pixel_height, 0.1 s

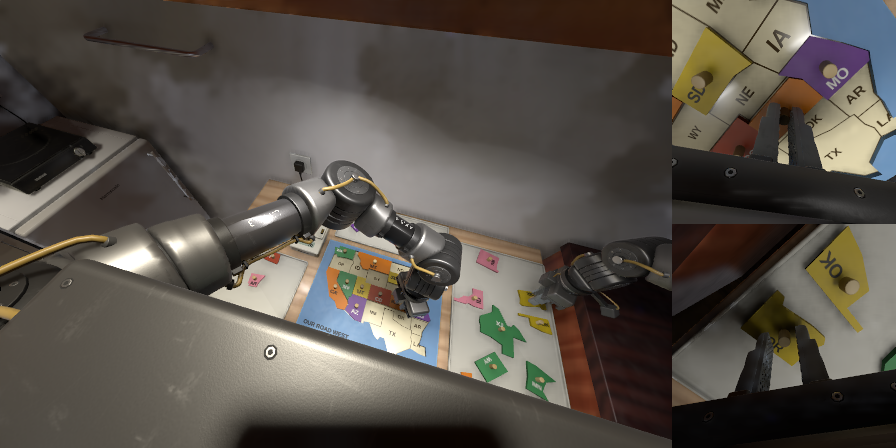R 615 697 195, 0 100 0, -69 0 -72, 24. L 201 695 177, 0 100 0, 14 0 -99, 10. Base. Camera 728, 0 83 56, 100 0 0

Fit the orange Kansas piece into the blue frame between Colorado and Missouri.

R535296029500500500500 L402302032500500500490 B500500500
